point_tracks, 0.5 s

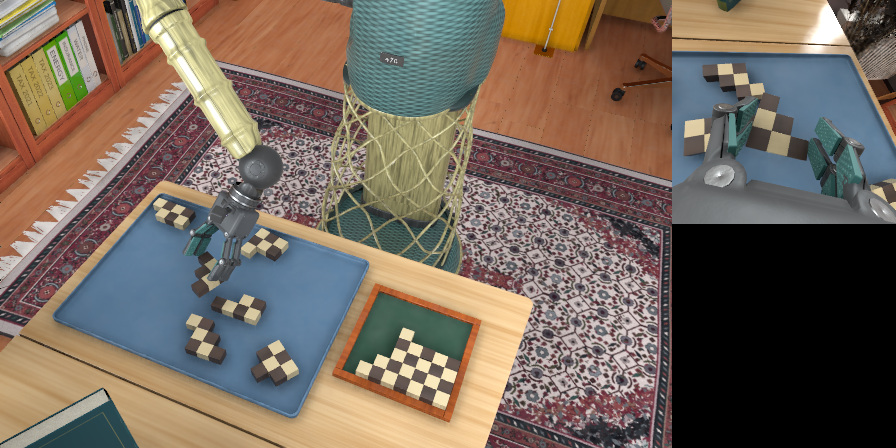R -265 78 1229, -51 82 24, -68 -56 47, 76. Camera 1057, 2 -67 -74
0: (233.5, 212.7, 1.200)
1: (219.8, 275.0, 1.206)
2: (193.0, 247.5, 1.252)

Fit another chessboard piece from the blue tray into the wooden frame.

0: (249.2, 217.9, 1.191)
1: (250.9, 281.4, 1.196)
2: (214.3, 266.4, 1.219)
